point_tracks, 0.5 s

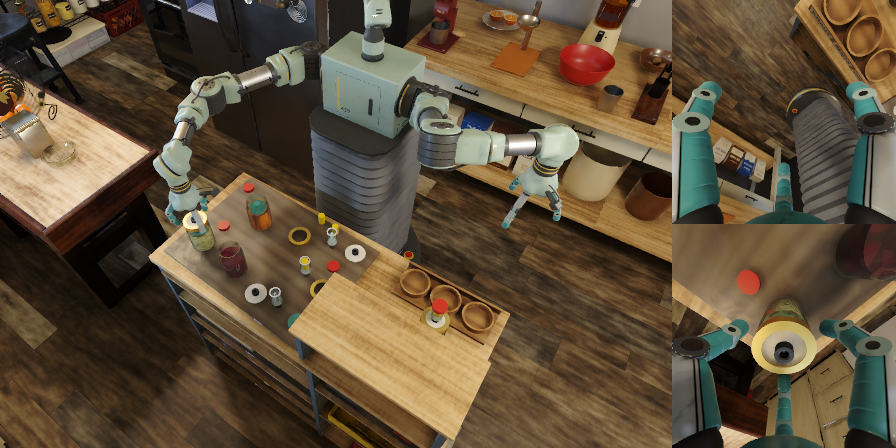R -440 -13 1398, 1 62 79, -40 72 -56, 90, tips 0 -53 147, 46 26 147, -46 27 146. L 514 -42 1218, 1 62 79, -77 51 -38, 142, tips 0 82 147, 71 -41 147, -71 -41 147. Base. Camera 1221, -1 -62 -79
0: (183.1, 192.9, 1.304)
1: (203.7, 206.4, 1.429)
2: (183.4, 231.7, 1.367)
3: (0.000, -0.053, 0.147)
4: (0.046, 0.026, 0.147)
5: (-0.046, 0.027, 0.146)
10: (539.4, 176.5, 1.124)
11: (505.4, 222.5, 1.187)
12: (541.8, 193.0, 1.249)
13: (0.000, 0.082, 0.147)
14: (0.071, -0.041, 0.147)
15: (-0.071, -0.041, 0.147)
base: (0.000, 0.000, 0.000)

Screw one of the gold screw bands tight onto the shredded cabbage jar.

0: (182.7, 193.3, 1.304)
1: (184.6, 209.0, 1.424)
2: (202.9, 229.3, 1.372)
4: (0.046, 0.027, 0.147)
5: (-0.047, 0.027, 0.146)
10: (539.4, 176.6, 1.124)
11: (505.4, 222.5, 1.187)
12: (541.9, 193.1, 1.250)
